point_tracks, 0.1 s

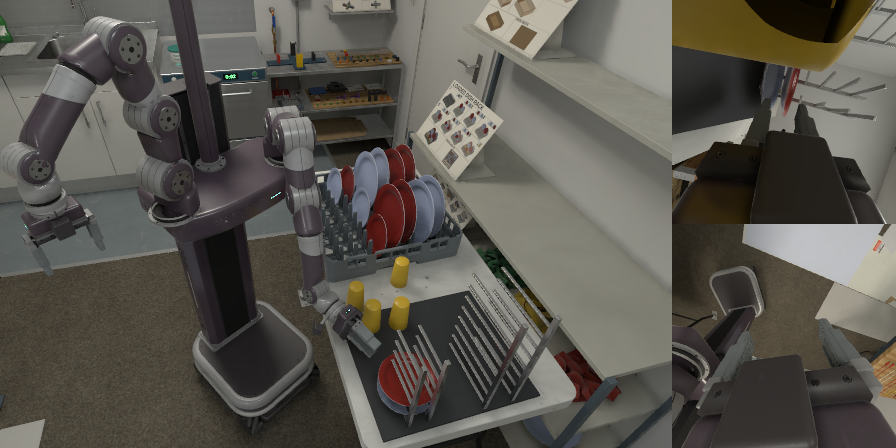R -547 65 897, -3 76 64, -70 45 -56, 94. L 98 332 1153, 69 64 -34, 20 -62 -76, 36. Base. Camera 1083, 3 -76 -65
0: (50.2, 209.2, 0.820)
1: (100.4, 241.5, 0.929)
2: (43.6, 268.1, 0.865)
10: (340.2, 315.2, 1.193)
11: (374.2, 342.6, 1.132)
12: (368.7, 351.0, 1.174)
base: (0.000, 0.000, 0.000)

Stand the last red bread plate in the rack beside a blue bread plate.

0: (50.5, 209.1, 0.820)
1: (100.5, 241.4, 0.929)
2: (43.7, 268.0, 0.865)
10: (343.1, 317.5, 1.190)
11: (376.8, 346.0, 1.132)
12: (372.3, 352.7, 1.166)
